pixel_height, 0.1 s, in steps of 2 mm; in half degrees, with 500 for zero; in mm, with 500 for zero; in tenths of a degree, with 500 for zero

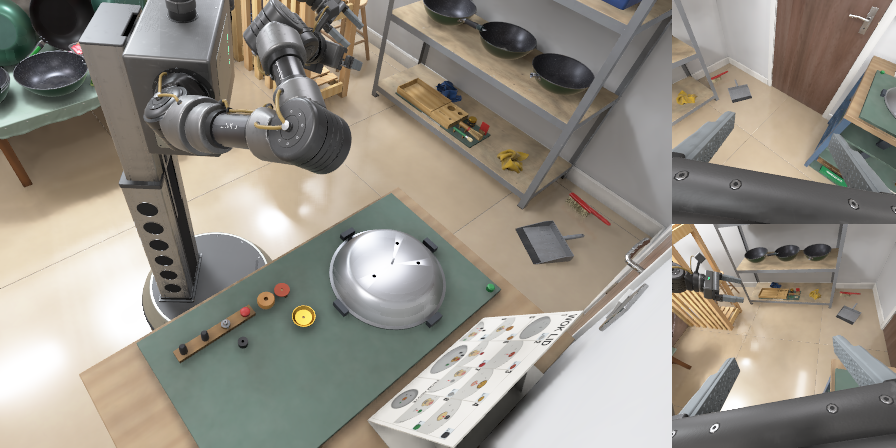R 57 583 980, 43 56 71, 87 -4 -50, 110. L 132 761 1425, 80 52 -30, -39 7 -92, 110. Base. Camera 1904, 8 77 63, 99 -10 0

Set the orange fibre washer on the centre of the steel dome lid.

R333057660500500500500 L351033572500500500500 B499500452
